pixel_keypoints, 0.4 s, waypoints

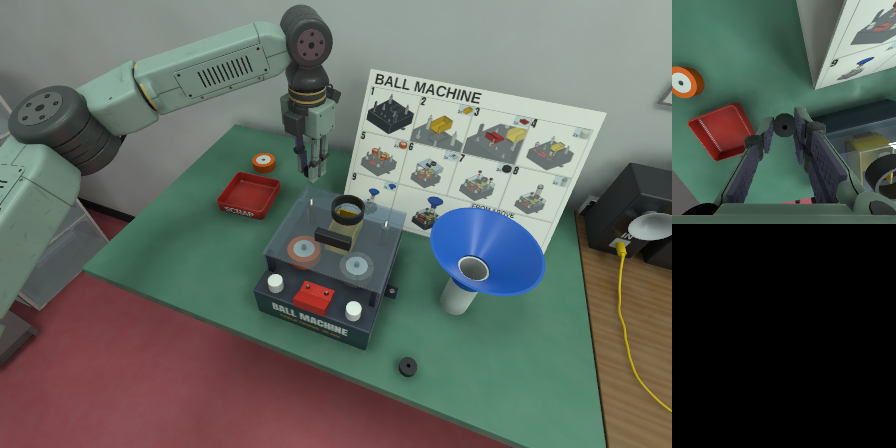R -53 -115 686, -3 67 74, 80 46 -38, 25. Base. Camera 556, 3 -67 -75

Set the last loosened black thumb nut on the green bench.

R471378587473439580473455573 B500500500
